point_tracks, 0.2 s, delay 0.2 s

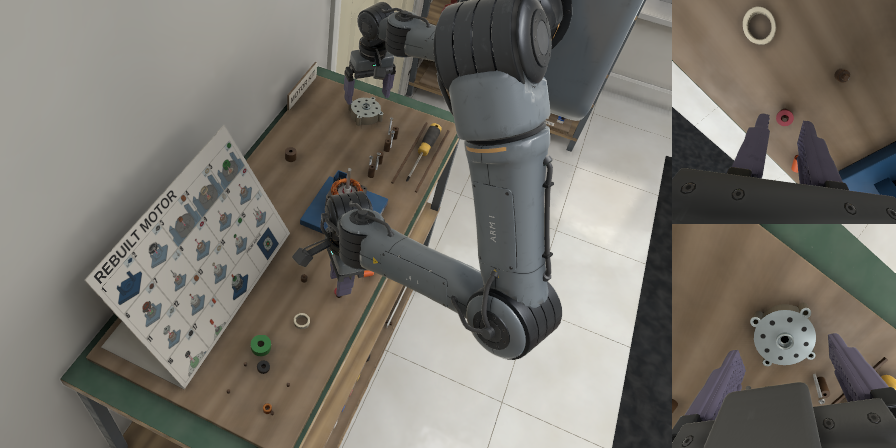R 79 -326 1570, -6 63 78, 95 -21 25, 91. L 10 113 1229, -6 63 78, -29 -76 59, 32. Base. Camera 1087, 6 -63 -78
0: (371.6, 53.1, 1.476)
1: (345.6, 96.6, 1.556)
2: (386.8, 89.7, 1.583)
10: (344.3, 243.7, 1.136)
11: (336.0, 269.7, 1.244)
12: (343.8, 291.1, 1.214)
base: (0.000, 0.000, 0.000)

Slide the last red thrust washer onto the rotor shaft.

0: (371.6, 53.1, 1.476)
1: (345.7, 96.7, 1.556)
2: (386.8, 89.7, 1.583)
10: (344.0, 247.5, 1.148)
11: (335.8, 273.0, 1.256)
12: (343.4, 294.3, 1.226)
